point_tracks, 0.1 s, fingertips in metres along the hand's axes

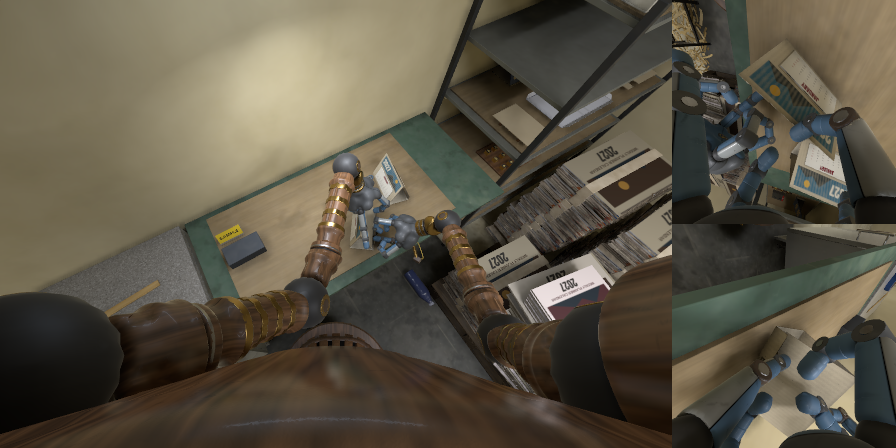R 162 56 1128, -74 22 64, -61 -61 -50, 15, tips 0 0 178, 34 0 132, 0 35 132, -34 0 132. L 127 -45 1077, 34 44 83, -93 6 35, 29, tips 0 24 163, 143 0 161, 0 -24 163, -146 0 158. Camera 1100, 0 -43 -90
0: (403.0, 231.0, 1.052)
1: (378.3, 239.6, 1.137)
2: (373.6, 234.5, 1.120)
3 thumb: (0.000, 0.000, 0.178)
4 index: (0.034, 0.000, 0.132)
5 middle: (0.000, 0.035, 0.132)
6 ring: (-0.034, 0.000, 0.132)
10: (360.2, 194.4, 0.977)
11: (362.3, 211.4, 1.085)
12: (375.0, 210.5, 1.068)
13 thumb: (0.000, 0.024, 0.163)
14 index: (0.143, 0.000, 0.161)
15 middle: (0.000, -0.024, 0.163)
16 ring: (-0.146, 0.000, 0.158)

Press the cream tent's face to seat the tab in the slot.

0: (402.9, 230.9, 1.052)
1: (378.3, 239.6, 1.137)
2: (373.6, 234.5, 1.120)
5 middle: (0.000, 0.035, 0.133)
10: (360.4, 195.1, 0.978)
11: (362.6, 212.0, 1.087)
12: (375.3, 211.0, 1.070)
13 thumb: (0.000, 0.025, 0.163)
14 index: (0.147, 0.000, 0.156)
15 middle: (0.000, -0.025, 0.163)
16 ring: (-0.146, 0.000, 0.157)
